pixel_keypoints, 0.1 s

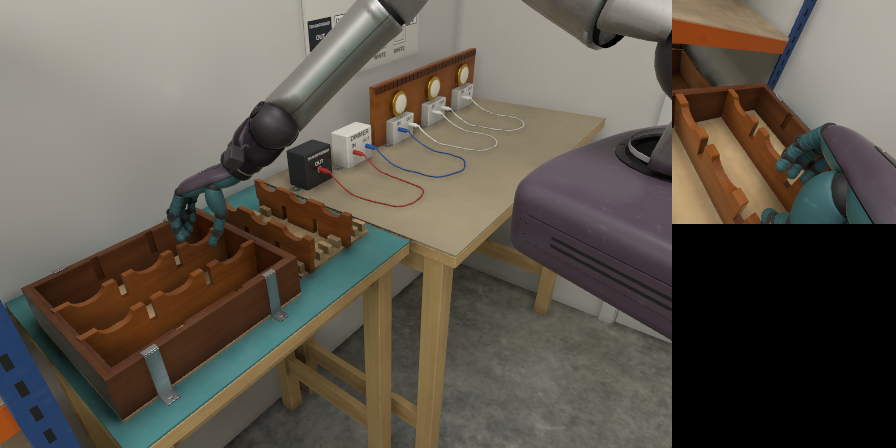R -237 20 805, -13 93 34, -98 -18 9, 39, tips 15 20 124, 21 74 125, 4 74 126, -13 75 121, -28 76 109. Camera 549, -6 -86 -51

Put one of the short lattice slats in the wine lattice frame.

R374408517393506537355502522t500499500i500500500m500500500r500500500
